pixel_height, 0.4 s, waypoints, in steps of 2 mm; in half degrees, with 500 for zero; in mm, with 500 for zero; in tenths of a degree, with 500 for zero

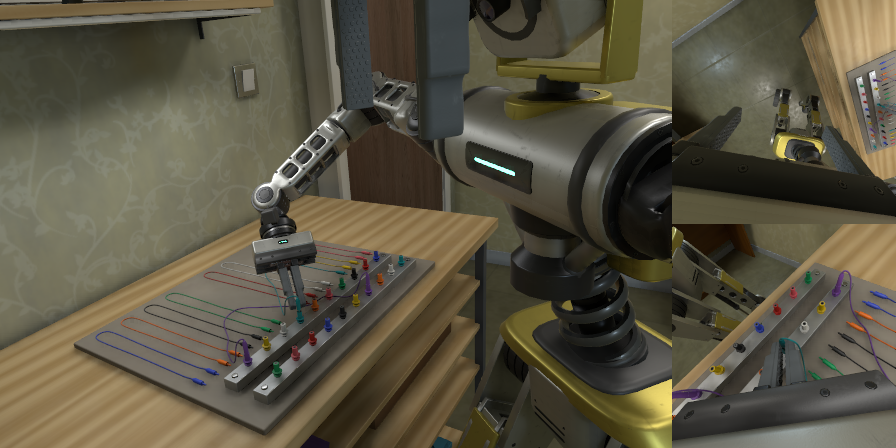R -112 444 803, 21 66 -72, -96 0 -29, 6. L 28 44 308, 0 100 0, -29 0 96, 110. Base. Camera 1312, -3 36 93, 100 10 0

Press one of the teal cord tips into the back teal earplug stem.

R296305429501500500494 L389099634500500500500 B500500500
